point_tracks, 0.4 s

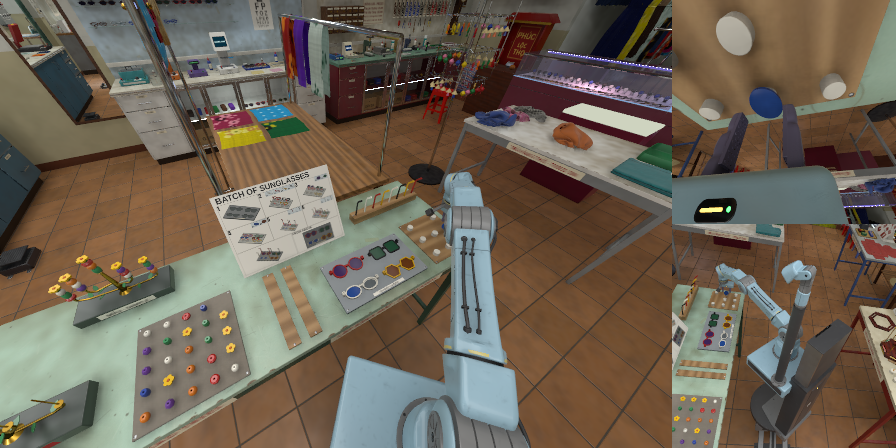R 464 -19 953, 12 64 76, -49 -63 60, 43. Base. Head 15 46. Camera 713, 0 -70 -72
0: (451.9, 198.3, 0.862)
1: (450.0, 223.3, 0.934)
2: (438.4, 214.1, 0.972)
base: (0.000, 0.000, 0.000)
head: (0.258, 0.802)

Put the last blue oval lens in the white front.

0: (451.0, 200.5, 0.871)
1: (449.2, 225.1, 0.944)
2: (437.8, 216.0, 0.982)
head: (0.256, 0.802)
